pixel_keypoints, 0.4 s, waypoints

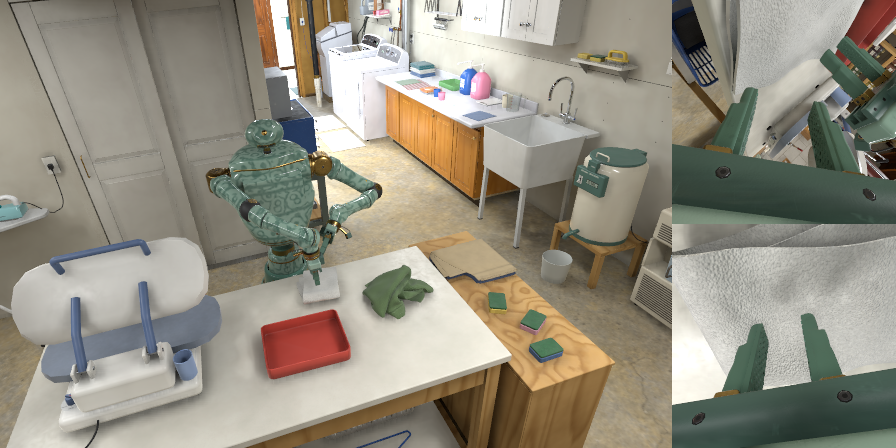R -81 230 1783, 13 84 52, -25 -48 84, 30. L -64 128 1905, -37 85 -39, 10 -38 -92, 45. Base. Camera 1162, -8 -86 -51

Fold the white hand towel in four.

R476553507482594506479583506 L495507500 B500500500
